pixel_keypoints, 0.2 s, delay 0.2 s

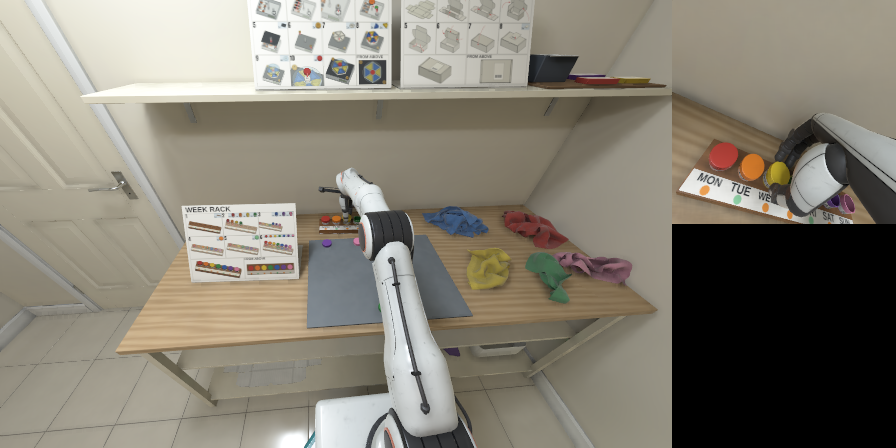R 53 -45 1106, 0 78 63, 17 -62 76, 36, tips 20 36 177, 34 94 178, 8 95 178, -14 60 79, -31 59 72. Base. Camera 736, 0 -78 -63

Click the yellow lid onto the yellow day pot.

R510456505509491510510483500t501506499i499497499m500496499r500500500l501500500
